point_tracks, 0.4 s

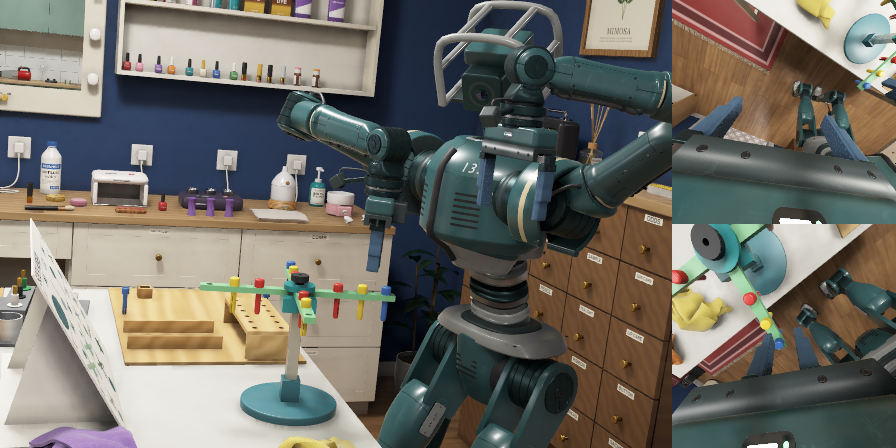R 66 68 1584, -12 98 16, 12 -15 98, 28. L 265 -29 1368, -10 98 18, -54 -20 82, 110. Base. Camera 603, 10 -98 -17
0: (381.6, 194.6, 1.564)
1: (371.7, 264.5, 1.560)
2: (373.8, 259.2, 1.607)
10: (520.3, 125.3, 1.347)
11: (481.0, 196.6, 1.421)
12: (540.5, 212.4, 1.315)
base: (0.000, 0.000, 0.000)

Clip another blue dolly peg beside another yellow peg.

0: (336.1, 181.4, 1.630)
1: (321.2, 247.4, 1.626)
2: (323.8, 242.8, 1.674)
10: (519.9, 125.1, 1.348)
11: (480.7, 196.5, 1.422)
12: (540.2, 212.1, 1.315)
